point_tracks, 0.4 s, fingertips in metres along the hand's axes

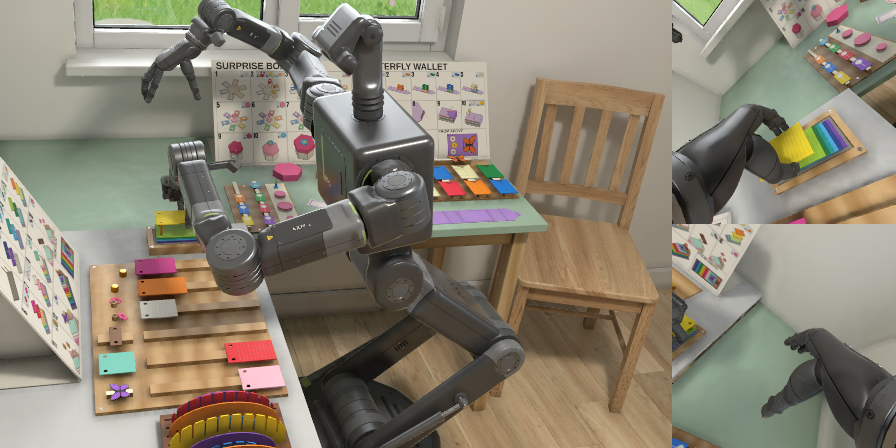R -389 -304 2054, -10 86 50, -94 8 -33, 96, tips 15 -12 123, 21 106 124, 4 106 125, -13 107 122, -28 104 102. L -339 -22 1953, -11 85 51, 26 52 -81, 52, tips 15 -13 124, 24 -80 125, 6 -80 125, -10 -43 56, -22 -42 51. Base. Camera 1060, 10 -86 -50
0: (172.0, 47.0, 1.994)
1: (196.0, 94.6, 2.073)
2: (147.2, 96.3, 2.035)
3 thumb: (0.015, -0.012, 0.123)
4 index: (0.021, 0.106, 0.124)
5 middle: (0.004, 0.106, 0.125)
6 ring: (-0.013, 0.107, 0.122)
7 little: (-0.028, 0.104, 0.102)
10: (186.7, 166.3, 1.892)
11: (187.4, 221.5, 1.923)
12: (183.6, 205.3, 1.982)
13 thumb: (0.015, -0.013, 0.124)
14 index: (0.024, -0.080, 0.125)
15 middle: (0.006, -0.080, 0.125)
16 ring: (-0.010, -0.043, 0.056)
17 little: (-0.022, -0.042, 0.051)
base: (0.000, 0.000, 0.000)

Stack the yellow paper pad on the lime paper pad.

0: (172.0, 47.1, 1.994)
1: (196.0, 94.6, 2.073)
2: (147.2, 96.4, 2.035)
10: (186.6, 170.0, 1.895)
11: (186.9, 223.3, 1.933)
12: (183.9, 210.5, 1.979)
13 thumb: (0.017, -0.044, 0.117)
14 index: (0.022, -0.064, 0.123)
15 middle: (0.006, -0.066, 0.122)
17 little: (-0.021, -0.041, 0.052)
